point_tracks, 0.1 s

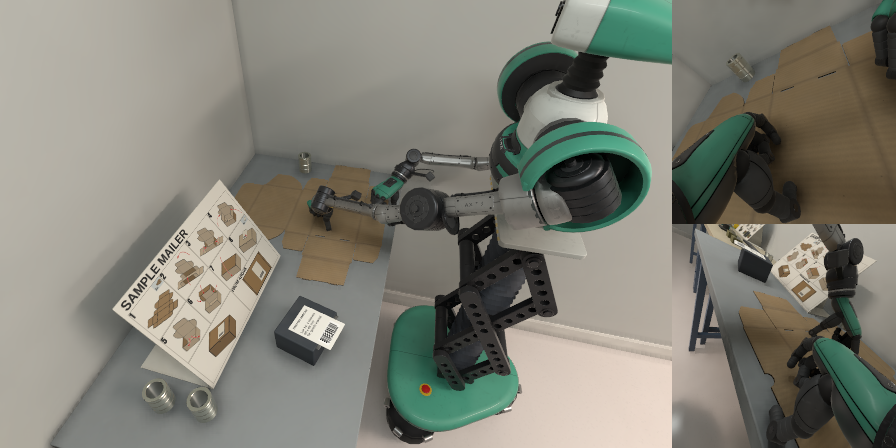R 160 -24 1282, -13 88 45, -80 18 -58, 36, tips 15 12 111, 15 82 113, 6 44 74, -10 40 66, -22 39 60. L -29 -12 1275, 7 68 73, 20 70 -68, 35, tips 14 -12 109, 15 -81 112, 6 -43 74, -10 -40 66, -22 -39 60. Base. Camera 878, 2 -72 -69
0: (388.7, 183.1, 1.228)
1: (387.6, 214.6, 1.298)
2: (375.8, 217.2, 1.266)
3: (0.015, 0.012, 0.111)
4: (0.015, 0.082, 0.113)
5: (0.006, 0.044, 0.074)
6: (-0.010, 0.040, 0.066)
7: (-0.022, 0.039, 0.060)
10: (323.0, 193.3, 1.188)
11: (327.9, 225.3, 1.256)
12: (324.9, 214.0, 1.294)
13: (0.014, -0.012, 0.109)
14: (0.015, -0.081, 0.112)
15: (0.006, -0.043, 0.074)
16: (-0.010, -0.040, 0.066)
17: (-0.022, -0.039, 0.060)
base: (0.000, 0.000, 0.000)

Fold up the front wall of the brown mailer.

0: (387.4, 183.9, 1.232)
1: (386.7, 215.3, 1.302)
2: (374.6, 218.0, 1.269)
3: (0.014, 0.011, 0.112)
4: (0.016, 0.081, 0.113)
7: (-0.021, 0.039, 0.060)
10: (323.8, 196.3, 1.192)
11: (329.2, 229.7, 1.253)
12: (325.5, 215.9, 1.301)
13: (0.013, -0.006, 0.109)
14: (0.013, -0.096, 0.115)
15: (0.006, -0.043, 0.075)
16: (-0.010, -0.040, 0.067)
